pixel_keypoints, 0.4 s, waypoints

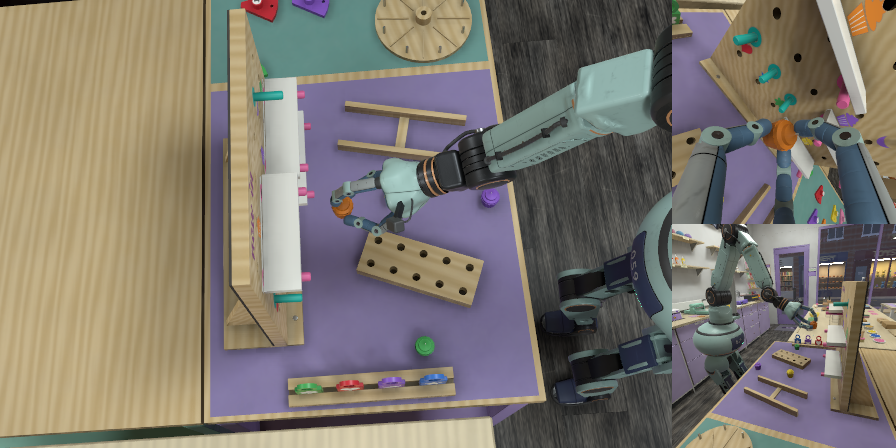R 16 -32 1207, -81 24 53, -34 -94 -9, 30, tips 0 -24 146, 19 11 145, -20 12 146. Base. Camera 1368, -6 -35 -94

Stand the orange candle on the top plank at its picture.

R568453412504501416496468417t500507497i495495498m508493497 B500500500
